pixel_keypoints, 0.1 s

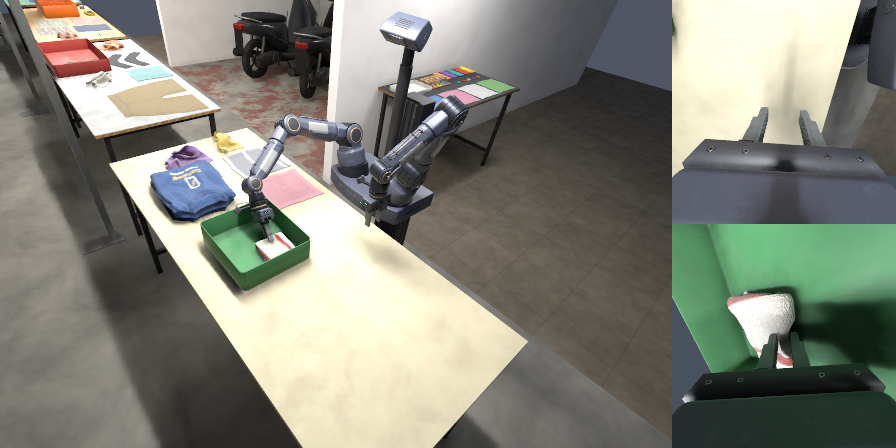R -267 58 1475, 29 95 11, -48 5 87, 18. L 143 -14 1433, -8 76 64, 76 -37 53, 44. Base. Camera 1045, 8 -76 -64

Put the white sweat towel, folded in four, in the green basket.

R425478496436520493432520501 L540456500 B500500500
